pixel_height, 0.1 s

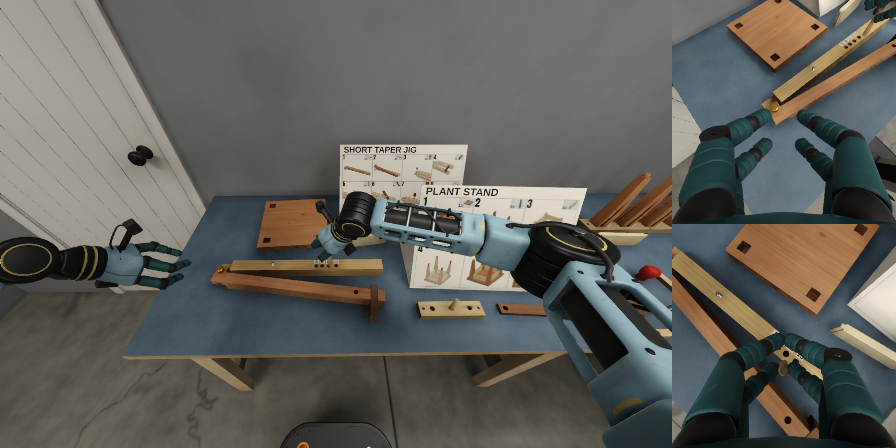R -25 492 397, -31 88 35, 76 0 65, 0, tips 19 -6 130, 19 7 131, -19 11 131, -19 -13 131. L -368 442 306, 41 76 50, 77 0 -64, 25, tips 18 21 131, 19 -21 131, -19 -21 131, -19 21 131. Base. Head 0 45. Camera 616, 0 71 70, 100 0 0

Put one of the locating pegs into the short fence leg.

R317246115501500500500t500502499i500497499m500494498r500506498 L175264174500500500501t500500500i500499500m500500500r500500500 B500500500 E499500
